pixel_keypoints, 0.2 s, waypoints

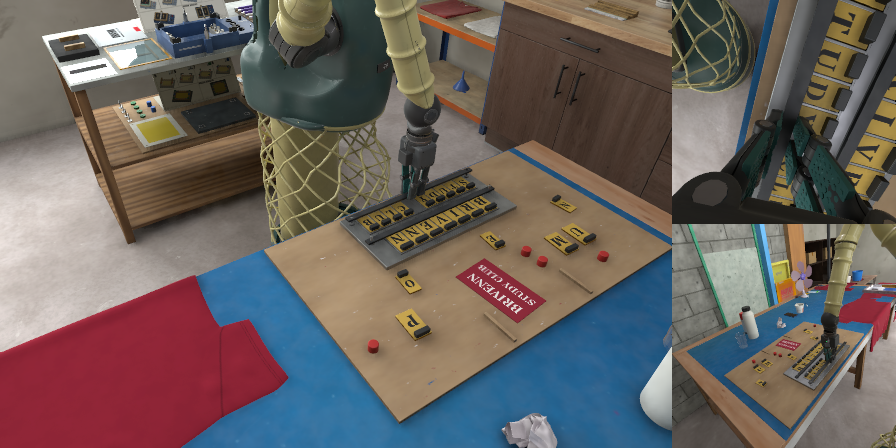R 204 -94 1353, 0 77 64, 54 54 -65, 16. Base. Camera 845, 0 -77 -64

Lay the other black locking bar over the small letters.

R580389502573445498578451506
